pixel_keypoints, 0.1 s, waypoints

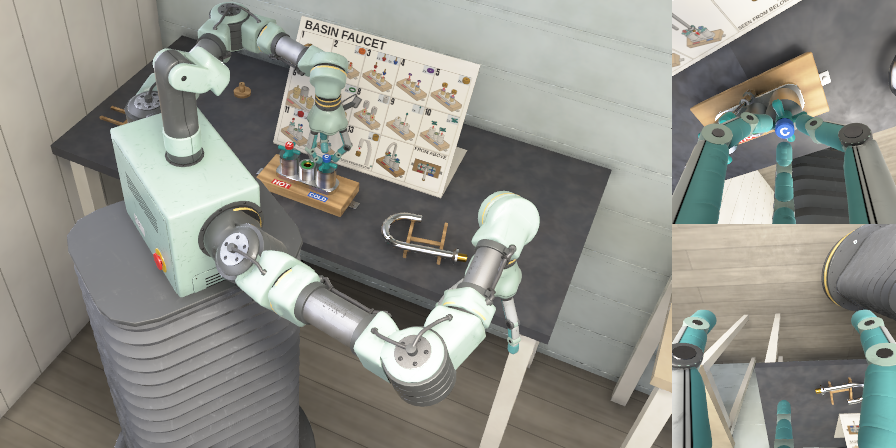R 261 160 1407, -4 71 71, -52 -62 59, 142, tips 0 -82 147, 71 41 147, -71 41 147. L -23 -168 1907, -3 70 71, 94 26 -22, 28, tips 0 23 146, 19 -11 146, -19 -11 146. Base. Camera 2205, 3 -71 -71

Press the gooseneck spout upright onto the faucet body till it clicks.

R657565500675680500617588500t500500500 L513336473522405471500390478t500507501i506496501m494496501 B500500500
